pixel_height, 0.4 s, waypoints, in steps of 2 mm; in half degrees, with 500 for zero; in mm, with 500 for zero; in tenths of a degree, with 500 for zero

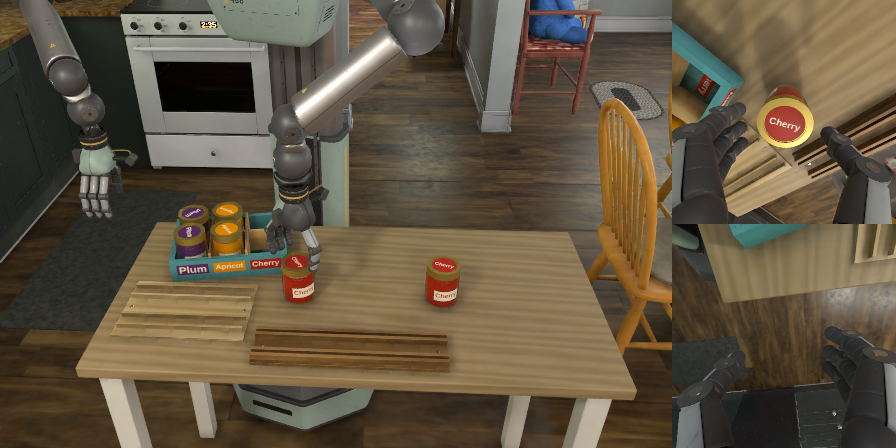R -558 765 1280, 0 100 -1, -11 -1 -99, 91, tips 0 -55 145, 23 54 146, 0 53 147, -23 54 147. L -97 786 1080, -2 100 3, 68 4 -73, 86, tips 0 53 145, 23 -51 147, 0 -51 147, -23 -51 147. Base. Camera 1703, -1 55 84, 100 2 0

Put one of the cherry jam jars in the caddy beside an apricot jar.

R108199469500500500501t500500500i500500500m500500500r500500500 L296261448500500500476t500487500i500513500m500513500r500513500 B500500500
